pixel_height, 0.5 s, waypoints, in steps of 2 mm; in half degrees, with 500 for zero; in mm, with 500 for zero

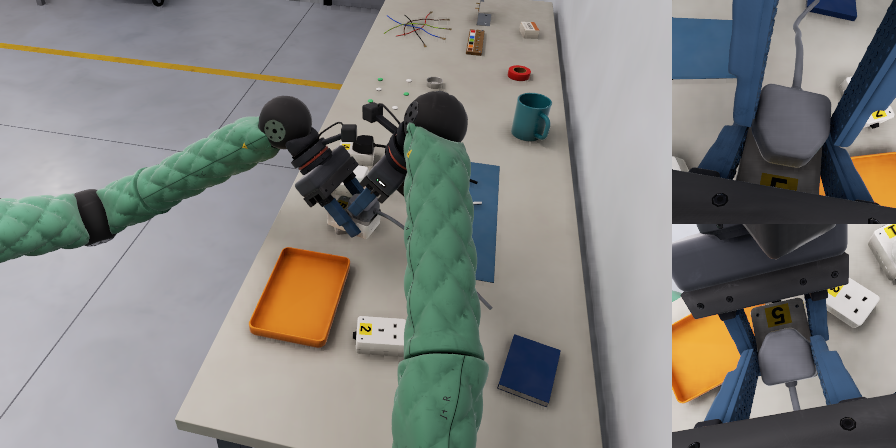R 54 600 770, -43 86 27, 51 -2 86, 46. L 50 646 772, 62 69 -36, -50 0 -86, 54. Camera 1613, 1 65 76, 100 -1 0

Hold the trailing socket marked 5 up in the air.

R361204500504500497491 L361214489500501498490
